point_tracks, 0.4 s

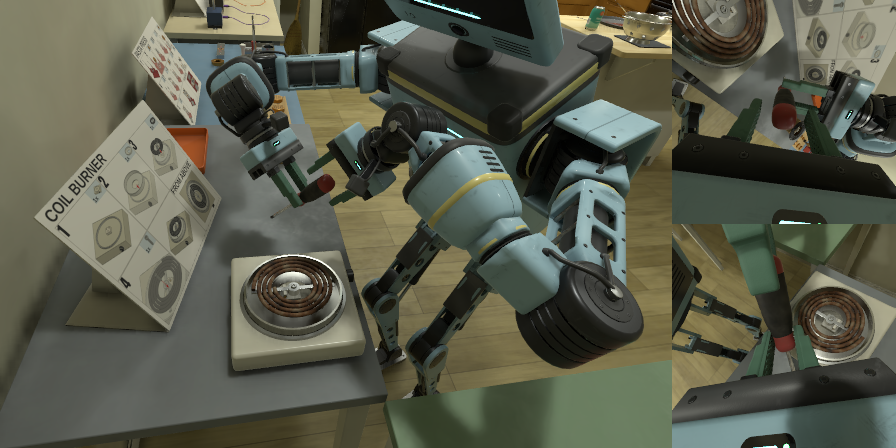R -67 -53 790, 54 82 19, -53 51 -68, 26. L -18 -71 736, -62 30 73, -57 -81 -15, 57. Base. Camera 681, 8 -76 -64
0: (264.2, 141.4, 0.767)
1: (307.1, 189.9, 0.806)
2: (292.9, 201.1, 0.774)
10: (370.8, 154.6, 0.649)
11: (312.3, 165.0, 0.731)
12: (337.4, 200.8, 0.742)
base: (0.000, 0.000, 0.000)

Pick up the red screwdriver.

0: (264.2, 141.3, 0.767)
1: (303.2, 192.8, 0.797)
2: (297.0, 197.7, 0.783)
10: (352.3, 166.2, 0.681)
11: (298.2, 174.9, 0.762)
12: (322.4, 209.1, 0.774)
